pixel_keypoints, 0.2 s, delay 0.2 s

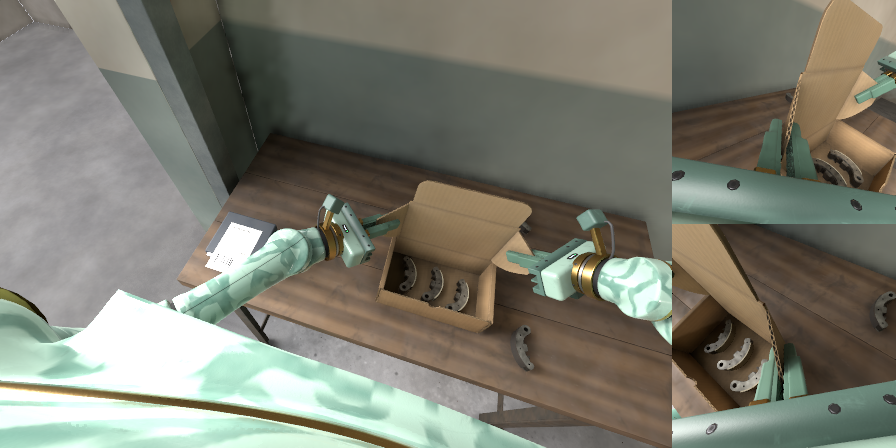R 336 59 601, -34 -12 93, 87 -42 26, 3. L 108 -5 639, 89 -26 37, 42 77 -48, 7. Base. Head 19 57. Camera 684, 0 -54 -84

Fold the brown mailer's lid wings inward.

R737577492662554493691538503 L506534482566516483544480509
